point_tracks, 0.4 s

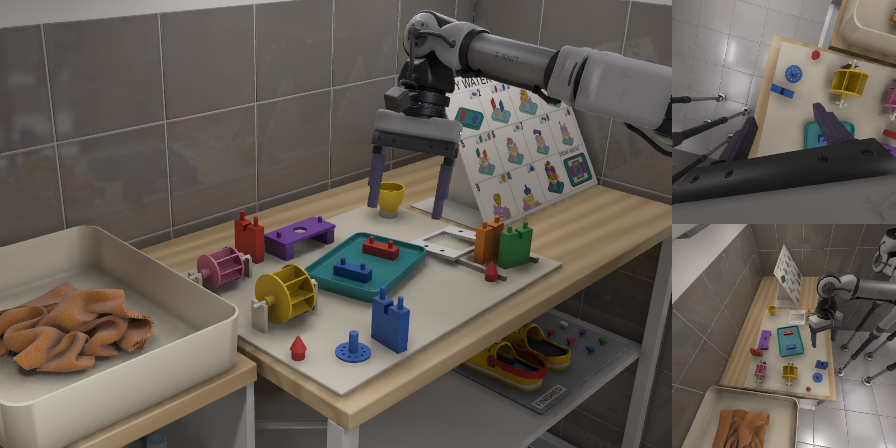R 94 -26 1077, -16 98 10, -95 -18 25, 78. Base. Camera 590, 2 -92 -38
0: (419.6, 115.7, 1.066)
1: (439.7, 210.3, 1.065)
2: (369.4, 197.4, 1.090)
base: (0.000, 0.000, 0.000)

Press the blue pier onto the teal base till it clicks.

0: (420.8, 122.2, 1.069)
1: (438.9, 216.8, 1.062)
2: (369.6, 203.0, 1.092)
